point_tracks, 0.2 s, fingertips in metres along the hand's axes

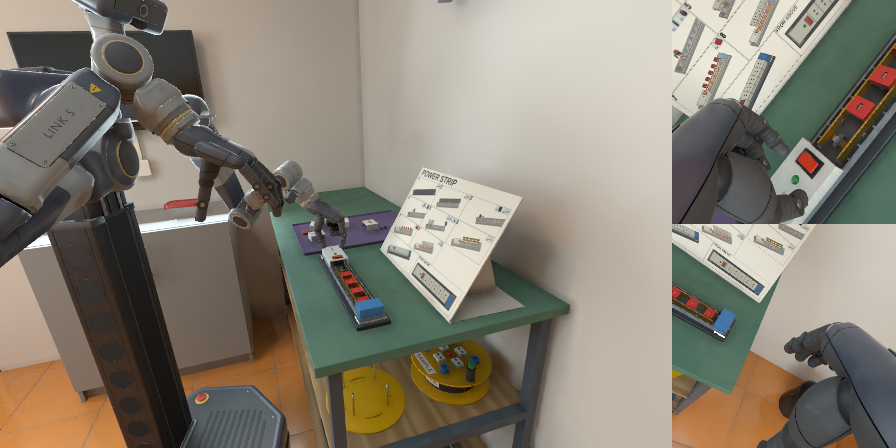R -155 -22 525, 6 94 33, 98 -12 15, 96, tips 15 -12 123, 21 106 124, 4 106 125, -13 107 122, -28 104 102. L -11 59 969, 7 94 33, -99 3 12, 21, tips 15 -22 124, 15 -73 126, 6 -43 74, -10 -40 66, -21 -39 59. Base. Camera 454, -6 -94 -33
0: (224.8, 132.0, 0.486)
1: (200.1, 213.6, 0.517)
2: (274.5, 205.5, 0.534)
3 thumb: (0.015, -0.012, 0.123)
4 index: (0.021, 0.106, 0.124)
5 middle: (0.004, 0.106, 0.125)
6 ring: (-0.013, 0.107, 0.122)
7 little: (-0.028, 0.104, 0.102)
10: (328.0, 203.8, 0.929)
11: (324.3, 243.0, 0.971)
12: (338.2, 242.7, 0.966)
13 thumb: (0.015, -0.022, 0.124)
14 index: (0.015, -0.073, 0.126)
15 middle: (0.006, -0.043, 0.074)
16 ring: (-0.010, -0.040, 0.066)
17 little: (-0.021, -0.039, 0.059)
base: (0.000, 0.000, 0.000)

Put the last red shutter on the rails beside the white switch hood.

0: (224.9, 132.1, 0.486)
1: (200.1, 213.8, 0.516)
2: (274.6, 205.6, 0.533)
10: (323.3, 199.2, 0.967)
11: (320.1, 236.7, 1.013)
12: (333.1, 237.2, 1.002)
14 index: (0.015, -0.072, 0.126)
